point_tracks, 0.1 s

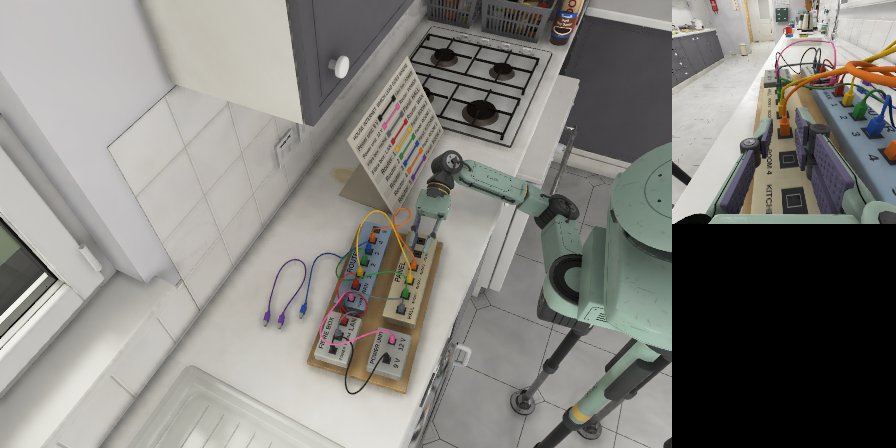R 223 55 1336, -35 90 -27, -91 -26 32, 26. Base. Camera 1197, -6 -61 -79
0: (432.4, 203.7, 1.369)
1: (427.2, 246.1, 1.329)
2: (410.5, 241.3, 1.343)
base: (0.000, 0.000, 0.000)

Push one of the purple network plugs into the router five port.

0: (439.1, 190.8, 1.319)
1: (427.8, 234.2, 1.289)
2: (412.3, 228.7, 1.315)
